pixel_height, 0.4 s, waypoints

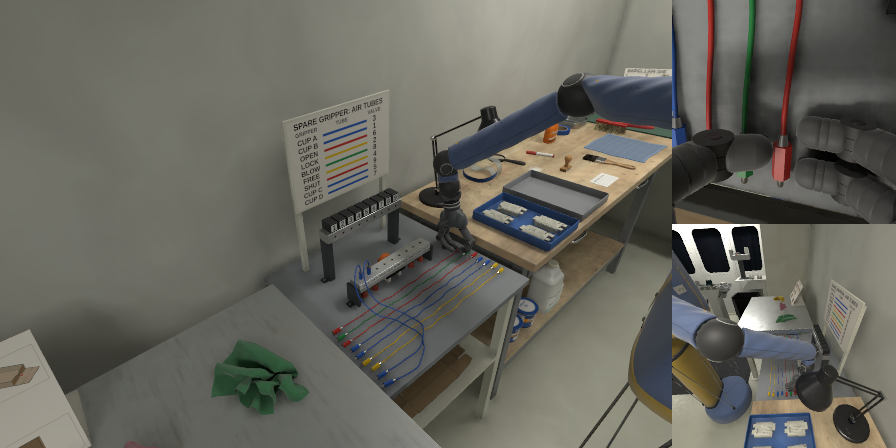R 403 934 1206, 16 97 -19, -60 24 76, 14, tips 0 -19 158, 15 17 160, -15 18 160. Base. Camera 941, -4 54 84, 100 7 0

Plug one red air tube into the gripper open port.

R456250004500500500499t500502501i500498500m500498500 B500500500
